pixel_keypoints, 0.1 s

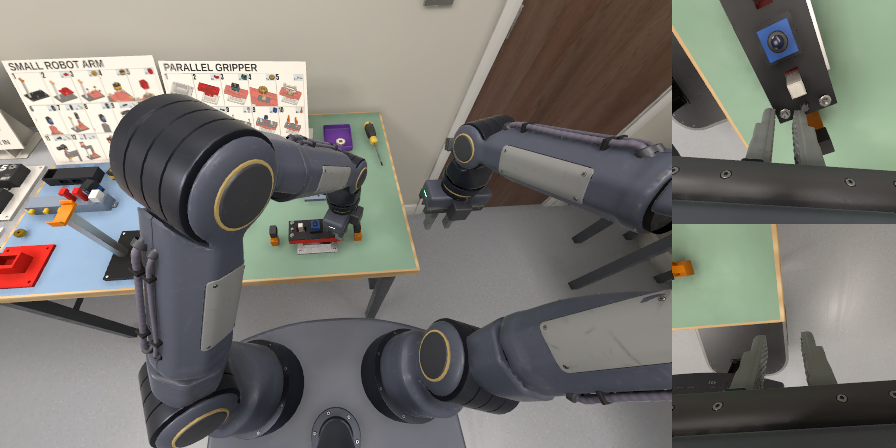R 221 -3 588, 0 52 85, 100 -6 4, 32. L 14 20 686, 0 53 85, 40 -78 49, 16. Base. Head -4 58. Camera 670, 0 -53 -85

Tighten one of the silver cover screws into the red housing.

R621444500588497500611495500 L505469500506505496503516505
